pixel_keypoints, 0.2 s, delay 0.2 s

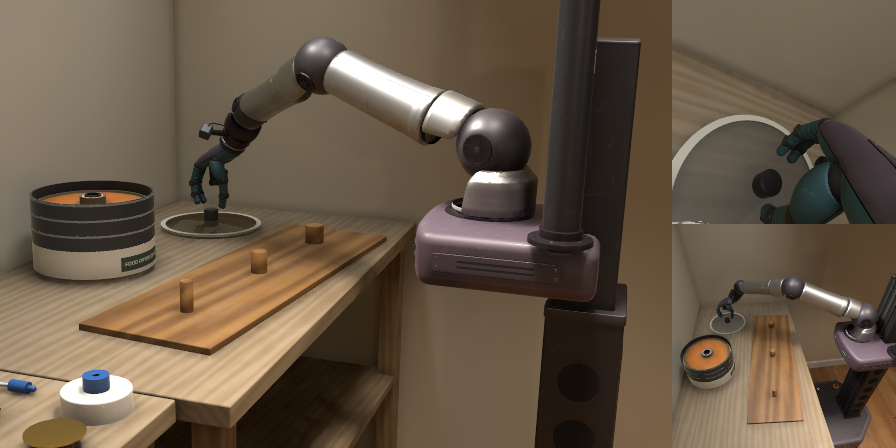R -276 -53 1978, -2 97 24, -75 -17 63, 55, tips 15 12 124, 24 82 125, 6 82 126, -10 40 66, -22 39 59. Base. Camera 1344, 2 -97 -24

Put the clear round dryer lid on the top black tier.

R374395502384478504365471500t500506500i500494500m500493500r500500500l500500500 B500500500
